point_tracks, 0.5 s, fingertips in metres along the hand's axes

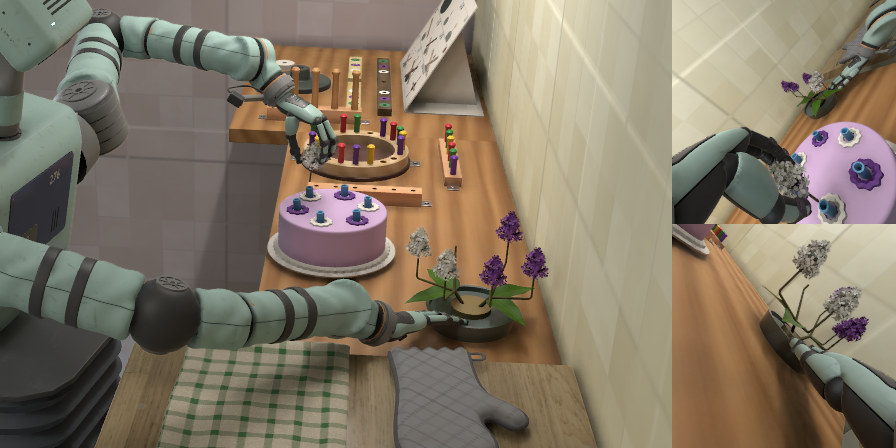R 123 204 1693, 26 79 56, 81 -50 32, 25, tips 47 87 62, 22 120 81, 4 129 85. L -41 -116 1948, 14 94 30, -91 0 42, 33, tips 12 -14 104, 21 -59 105, 5 -59 105. Base. Camera 857, 4 -91 -41
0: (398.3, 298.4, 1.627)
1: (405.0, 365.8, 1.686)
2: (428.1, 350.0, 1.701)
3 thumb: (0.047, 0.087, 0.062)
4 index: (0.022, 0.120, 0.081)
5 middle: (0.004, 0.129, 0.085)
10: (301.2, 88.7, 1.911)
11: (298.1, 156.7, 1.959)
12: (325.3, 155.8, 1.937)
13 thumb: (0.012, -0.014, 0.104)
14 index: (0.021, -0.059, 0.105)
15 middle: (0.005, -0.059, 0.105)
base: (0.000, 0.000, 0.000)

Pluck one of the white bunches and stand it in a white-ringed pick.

0: (398.1, 299.5, 1.628)
1: (404.9, 366.6, 1.687)
2: (426.5, 352.1, 1.701)
4 index: (0.022, 0.118, 0.084)
5 middle: (0.004, 0.123, 0.092)
10: (302.6, 99.0, 1.923)
11: (301.8, 166.7, 1.965)
12: (321.5, 166.3, 1.949)
13 thumb: (0.013, -0.021, 0.104)
14 index: (0.020, -0.055, 0.104)
15 middle: (0.005, -0.055, 0.104)
